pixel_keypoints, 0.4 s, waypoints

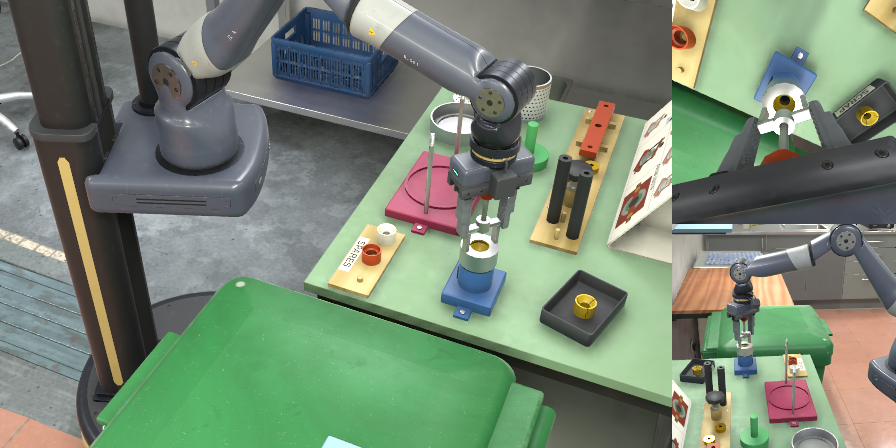R 217 -1 1239, -1 78 63, 94 -21 27, 56. Base. Camera 1768, 0 -78 -63

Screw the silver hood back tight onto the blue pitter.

R656397499625487517665510481 B500500500
